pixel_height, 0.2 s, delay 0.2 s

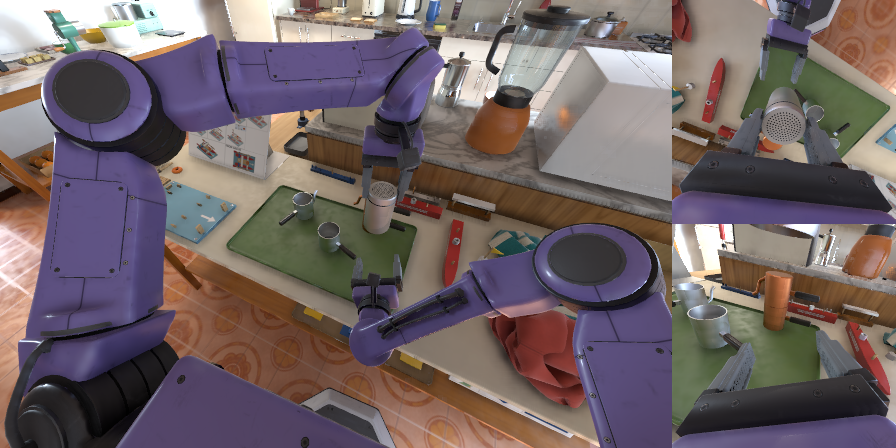R 108 537 334, 19 20 96, 94 -33 -11, 86. L 93 320 365, 0 100 0, -99 0 14, 57. Base. Camera 631, 0 75 66, 100 0 0

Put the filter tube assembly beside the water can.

R372255108501497458500 L345160331500475500490 B500500500
